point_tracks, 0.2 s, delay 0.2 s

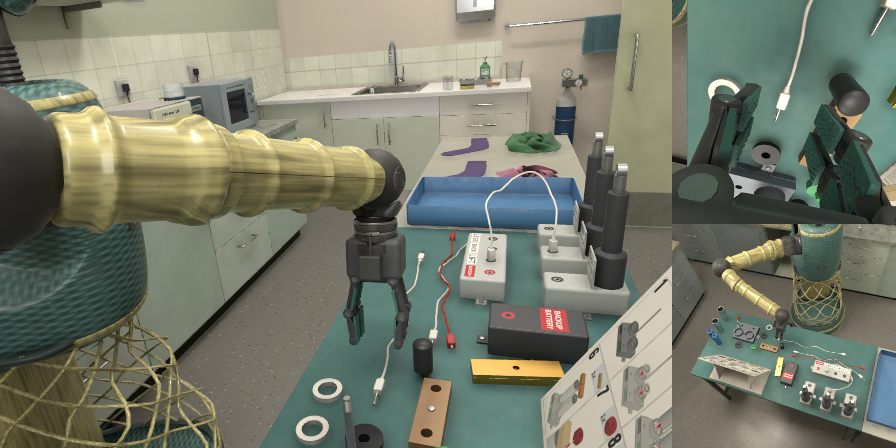R 64 162 731, 4 98 19, 96 2 -29, 54. Camera 519, -9 -93 -36
0: (375.3, 252.8, 0.708)
1: (353.9, 327.1, 0.742)
2: (401.4, 330.9, 0.720)

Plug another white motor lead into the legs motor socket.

0: (378.4, 280.2, 0.723)
1: (365.8, 352.4, 0.753)
2: (393.9, 355.5, 0.740)
